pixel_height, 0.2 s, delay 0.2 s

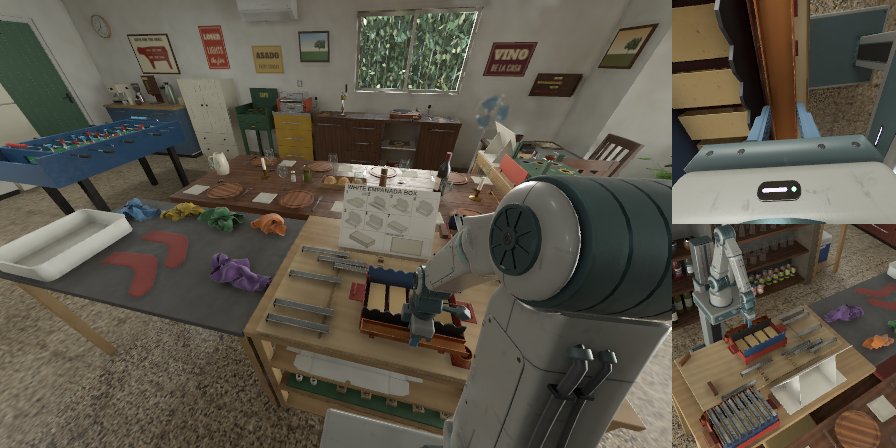R 217 623 326, 1 100 -1, -22 0 -98, 36. Base. Camera 726, 0 59 81, 100 0 0

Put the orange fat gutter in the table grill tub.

R412333103500500501515 B500500500
